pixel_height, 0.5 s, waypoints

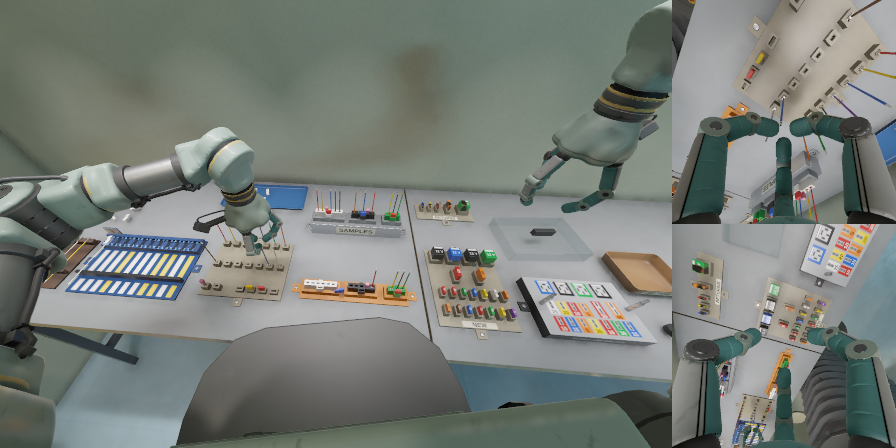R 390 285 327, 0 100 0, -28 0 -96, 58, tips 0 -37 146, 32 19 147, -32 18 147. L -185 451 342, 0 100 0, -89 0 45, 14, tips 0 15 132, 13 -7 133, -13 -8 132. Base. Camera 574, 0 74 67, 100 0 0

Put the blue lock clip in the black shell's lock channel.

R545194289t500500500i500500500m500499499 L266243129500512500508t500504500i504498500m497498500 B500500500
